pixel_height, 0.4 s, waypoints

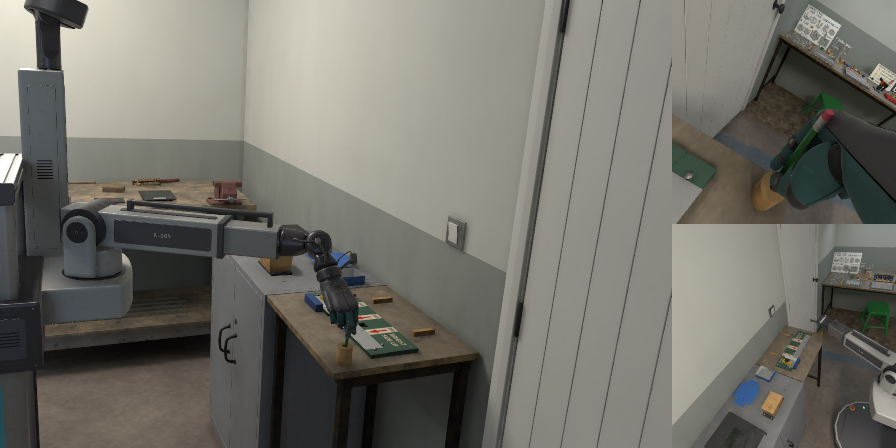R 80 648 1488, 17 98 7, 40 -1 -92, 1, tips 14 39 122, 23 52 120, 5 58 123, -8 29 65, -17 31 57. Base. Camera 739, 2 24 97, 100 -7 0

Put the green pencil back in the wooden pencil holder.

R349329091500500500520t500489500i501513502m501511500r500500506l500500506 B500500500
